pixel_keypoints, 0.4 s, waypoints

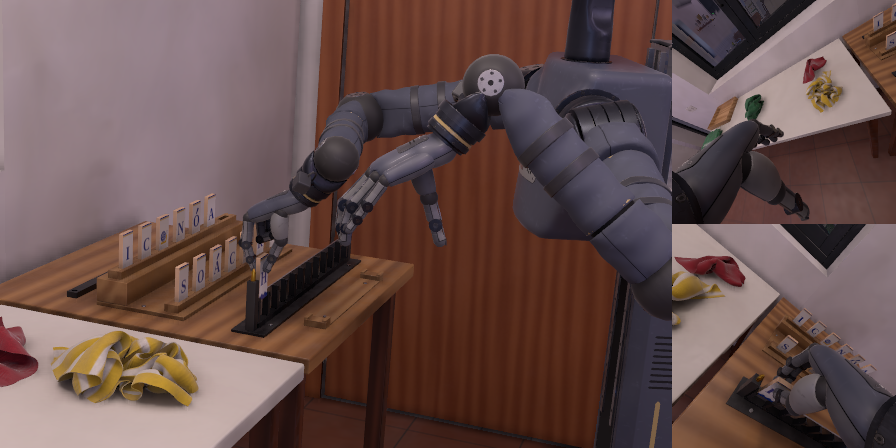R -123 66 1867, -11 96 25, -94 -18 30, 3, tips 16 38 124, 24 56 126, 7 56 125, -10 43 56, -22 41 51. L 70 14 1391, -6 97 25, 100 5 4, 96, tips 15 12 123, 21 -106 124, 4 -106 125, -13 -107 122, -28 -104 102. Base. Camera 654, 6 -97 -25

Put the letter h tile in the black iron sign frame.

R433469502430574503420571502t502512496i498493497m499494497r500500500l501499501 L563373500 B500500500
